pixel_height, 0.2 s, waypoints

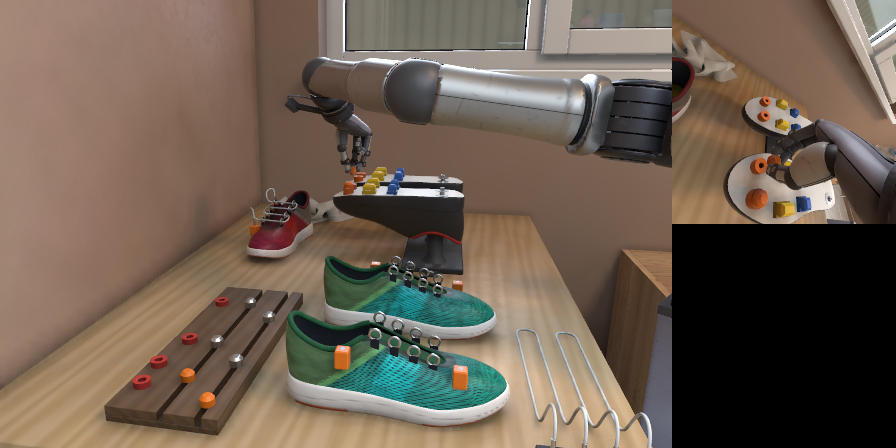R 32 189 1116, 0 100 0, 69 0 72, 9, tips 12 28 104, 21 50 106, 5 50 105, -8 36 47. Base. Camera 382, 0 27 96, 100 0 0

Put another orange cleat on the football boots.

R351172179500500500491t503512496i498492497m500496499r499500500 B500500500
